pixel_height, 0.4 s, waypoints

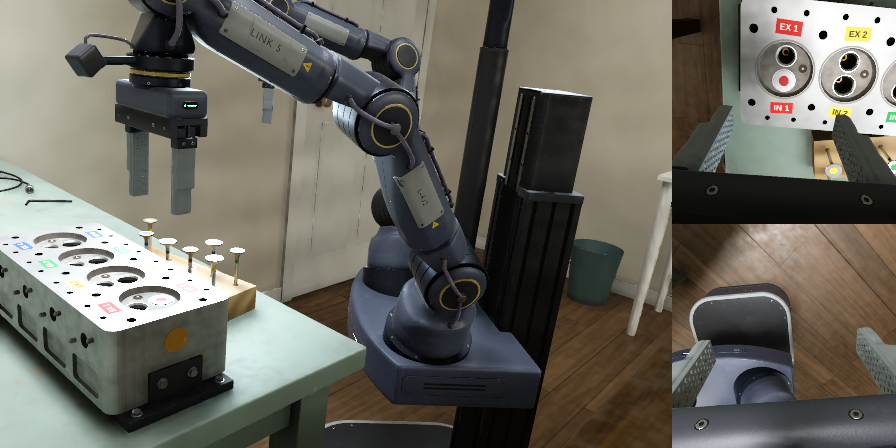R -137 164 1347, 0 100 0, -9 0 100, 110. L -183 181 660, 0 100 0, -73 0 68, 77. Base. Camera 419, 3 29 96, 100 -10 0

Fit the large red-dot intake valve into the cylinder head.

done
